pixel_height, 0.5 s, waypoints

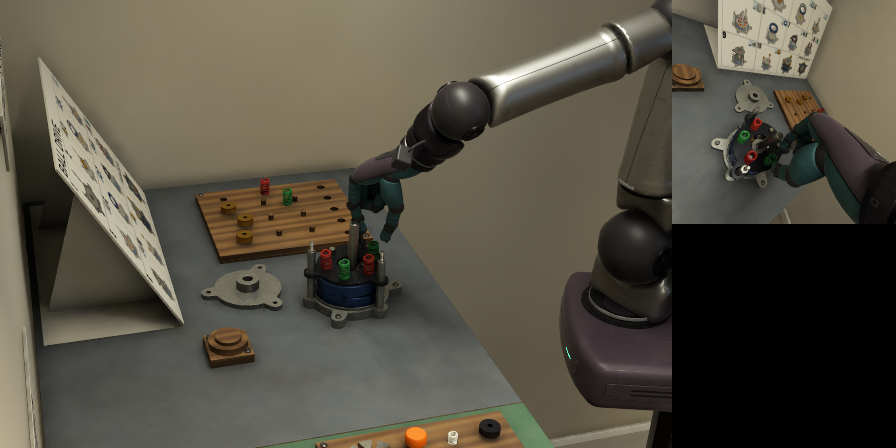R 74 745 1358, 0 100 0, -84 0 55, 12, tips 15 28 125, 15 66 126, 7 44 70, -10 40 64, -22 40 57. Base. Camera 844, 1 48 88, 100 -3 0

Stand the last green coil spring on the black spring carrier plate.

R342182128500470500500t500500500i500499499m499500504r500500502l501500502 B500500500
